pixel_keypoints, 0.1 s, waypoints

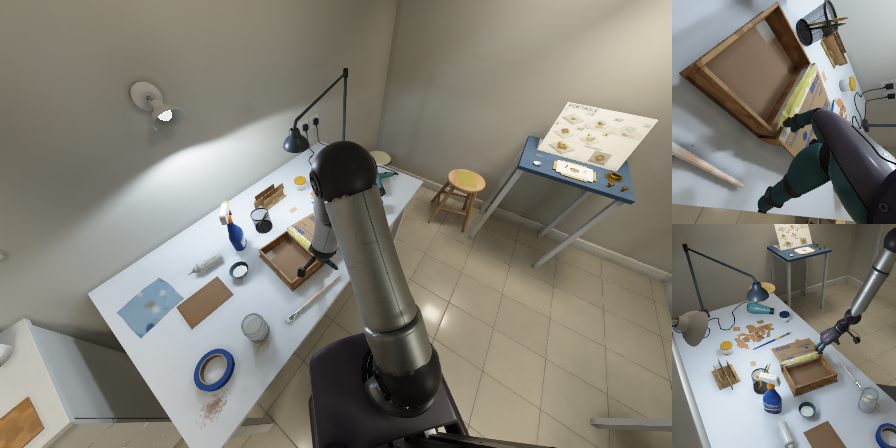R -41 139 883, 38 53 76, -65 -43 63, 96, tips 15 -13 123, 24 105 124, 6 106 125, -10 40 66, -21 39 59. Base. Camera 849, 0 -65 -76

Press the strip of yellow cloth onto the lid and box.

R481520506500560498481538496t500500500i500500500m500500500r500500500l500500500 B500500500
